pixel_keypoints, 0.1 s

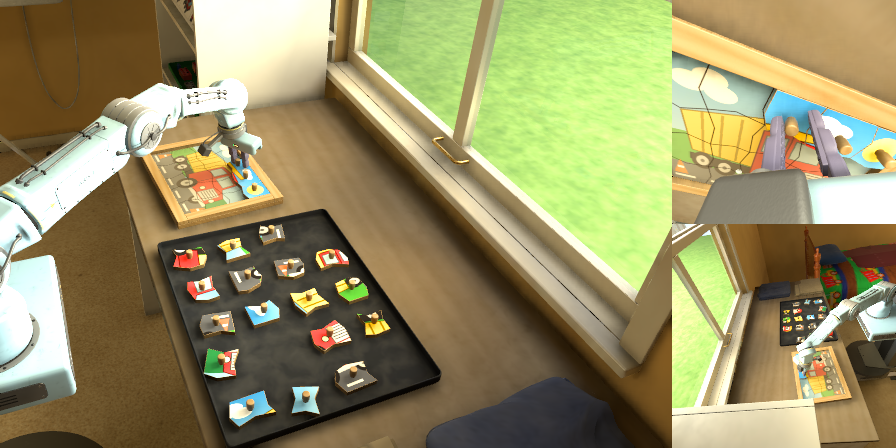R -264 -171 1652, 0 70 71, 87 34 -34, 25. Base. Camera 1689, 7 -79 -61

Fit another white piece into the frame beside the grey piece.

R394346500392397500408406499 B500500500
